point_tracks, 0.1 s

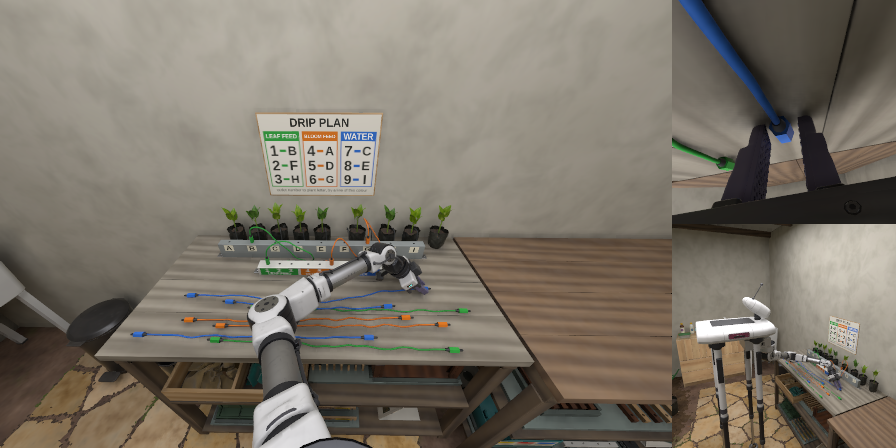R 300 219 779, 71 57 41, -3 -57 82, 24. Base. Head 0 34. Camera 1436, 0 -83 -56
0: (401.3, 269.3, 0.729)
1: (423.7, 291.2, 0.760)
2: (419.3, 281.1, 0.797)
base: (0.000, 0.000, 0.000)
head: (0.001, 0.601)

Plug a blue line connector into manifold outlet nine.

0: (401.1, 270.1, 0.731)
1: (422.2, 289.2, 0.772)
2: (420.3, 284.6, 0.789)
head: (0.003, 0.602)
